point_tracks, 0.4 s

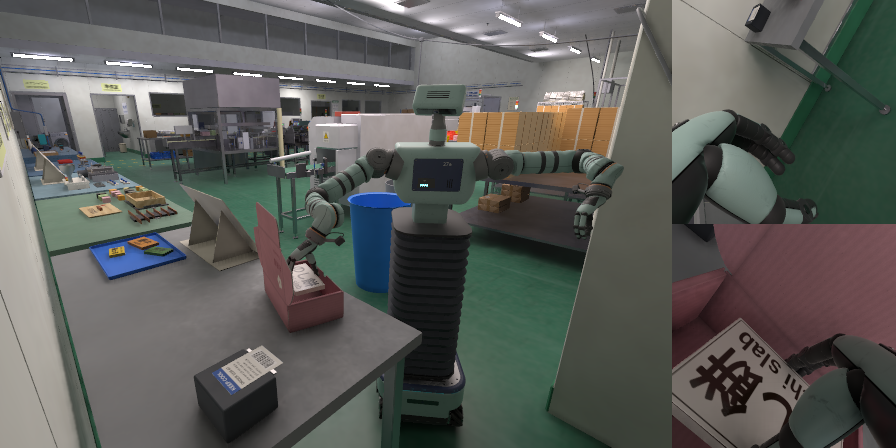R -105 160 985, -1 95 31, -90 12 -43, 81, tips 13 -12 102, 18 89 104, 4 86 105. L 758 30 1007, 11 98 17, 84 -18 52, 34, tips 13 -16 104, 18 -63 105, 3 -62 105. Base. Camera 545, -1 -95 -31
0: (299.2, 238.8, 0.949)
1: (315.5, 273.4, 1.007)
2: (283.7, 279.9, 0.964)
3: (0.013, -0.012, 0.102)
4: (0.018, 0.089, 0.104)
5: (0.004, 0.086, 0.105)
10: (584.4, 193.6, 0.987)
11: (587.4, 231.1, 1.021)
12: (579.5, 234.6, 0.993)
13: (0.013, -0.016, 0.104)
14: (0.018, -0.063, 0.105)
15: (0.003, -0.062, 0.105)
base: (0.000, 0.000, 0.000)

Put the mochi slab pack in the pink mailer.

0: (299.7, 259.8, 0.970)
1: (314.4, 292.8, 1.026)
2: (285.8, 299.3, 0.986)
3: (0.014, 0.017, 0.106)
4: (0.017, 0.074, 0.108)
5: (0.004, 0.077, 0.106)
10: (584.2, 193.6, 0.987)
11: (587.3, 231.1, 1.021)
12: (579.4, 234.5, 0.993)
14: (0.018, -0.062, 0.105)
